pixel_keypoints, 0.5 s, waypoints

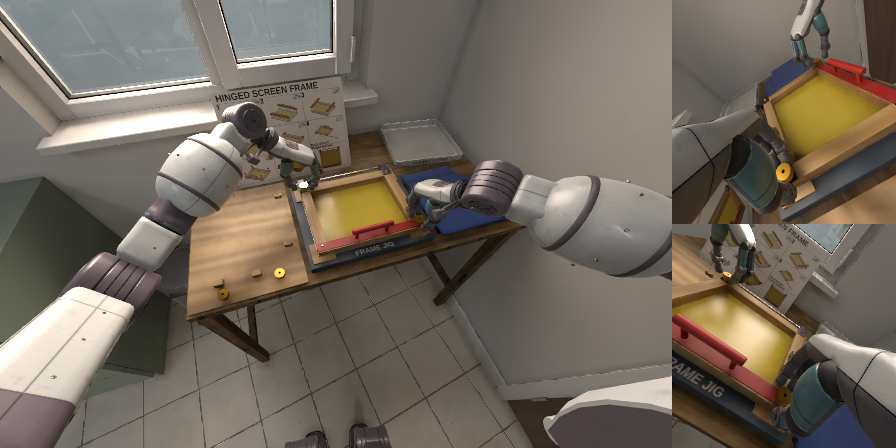R 241 -15 711, 2 60 80, -31 -76 58, 34, tips 22 31 153, 34 85 155, 9 86 154. L -106 -127 794, 0 60 80, -96 23 -17, 34, tips 21 -31 153, 34 -85 155, 9 -85 154. Base. Head -8 54. Camera 642, 0 -59 -80

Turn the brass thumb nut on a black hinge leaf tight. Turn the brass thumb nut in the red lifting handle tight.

R596445502594496510573483495t500499500i500501500m500501501 L461394501460449488472431515t500500500i500499500m500499500 B500500500 E500500
